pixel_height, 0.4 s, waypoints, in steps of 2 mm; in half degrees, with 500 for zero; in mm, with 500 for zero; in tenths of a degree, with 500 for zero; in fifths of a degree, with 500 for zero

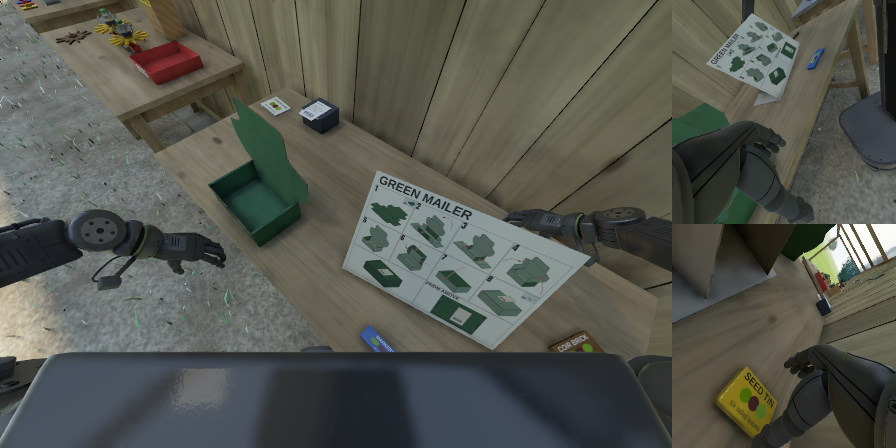R 533 592 337, 16 97 20, -79 0 61, 81, tips 13 -10 103, 18 88 104, 3 89 105, -11 90 103, -24 87 87. L -310 514 205, -8 100 -2, -96 -8 -26, 74, tips 13 4 104, 18 -83 106, 3 -83 105, -11 -83 102, -23 -82 89. Base. Head 0 58. Camera 1475, 0 85 53, 100 0 0

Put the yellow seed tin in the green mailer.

R514241421500500500476t499518501i500484501m500487500r500488500l500489506 L200266480500500500501t500500500m500500500r500500500l500500500 B500500500 E499500
